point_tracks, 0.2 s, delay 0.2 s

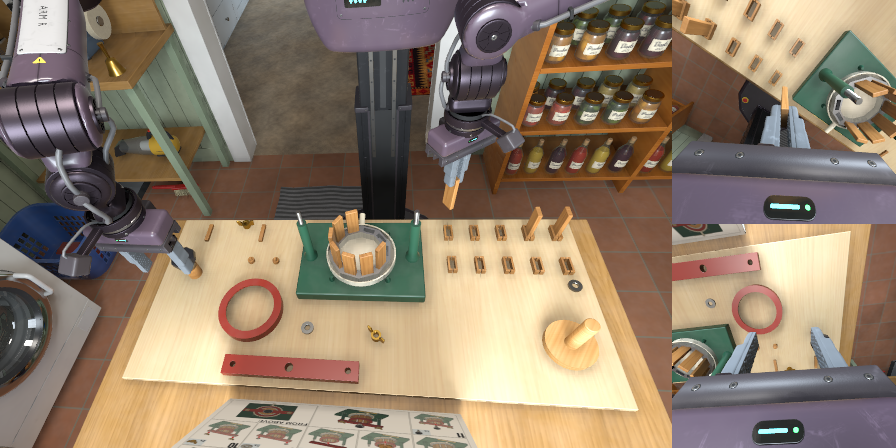R -282 67 601, 11 60 79, -99 -2 15, 65. L 221 -87 682, 11 60 79, -89 42 -20, 8. Base. Camera 728, -11 -60 -79
0: (122.9, 219.5, 0.506)
1: (188.1, 264.7, 0.595)
2: (140.9, 262.6, 0.608)
10: (463.7, 123.9, 0.587)
11: (446.7, 179.2, 0.679)
12: (459.0, 173.3, 0.685)
base: (0.000, 0.000, 0.000)

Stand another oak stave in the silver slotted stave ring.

0: (122.5, 218.4, 0.506)
1: (187.8, 263.9, 0.595)
2: (140.6, 261.9, 0.608)
10: (388.1, 114.5, 0.573)
11: (385.2, 173.0, 0.663)
12: (390.5, 166.1, 0.672)
